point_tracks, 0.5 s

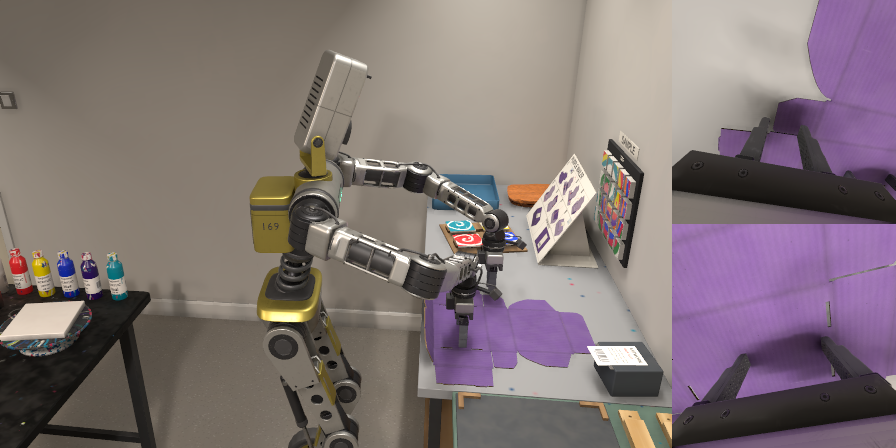R 345 296 1666, 4 92 40, -13 40 -91, 99. L 470 190 1842, 1 95 30, -13 30 -94, 40. Base. Camera 961, -3 -92 -40
0: (462.6, 292.5, 1.618)
1: (459.2, 318.9, 1.720)
2: (461.8, 343.1, 1.612)
10: (492.3, 248.3, 1.806)
11: (490.9, 289.4, 1.814)
12: (488.8, 281.6, 1.870)
base: (0.000, 0.000, 0.000)

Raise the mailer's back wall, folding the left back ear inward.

0: (462.0, 297.4, 1.624)
1: (458.3, 324.0, 1.725)
2: (461.2, 348.1, 1.615)
10: (492.8, 249.6, 1.807)
11: (491.4, 290.7, 1.815)
12: (489.3, 282.8, 1.872)
